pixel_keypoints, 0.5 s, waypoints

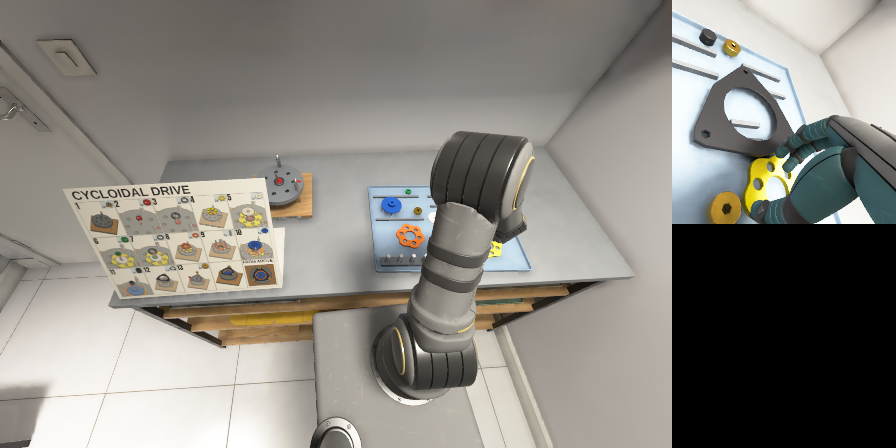R 411 36 747, 0 55 83, 72 -58 38, 41, tips 13 13 105, 20 70 105, 5 65 105. Base. Head -6 57. Camera 689, 0 -55 -83

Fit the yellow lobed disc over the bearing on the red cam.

R666480500640526504649510496t499507500i500490500m500490500 B500500500
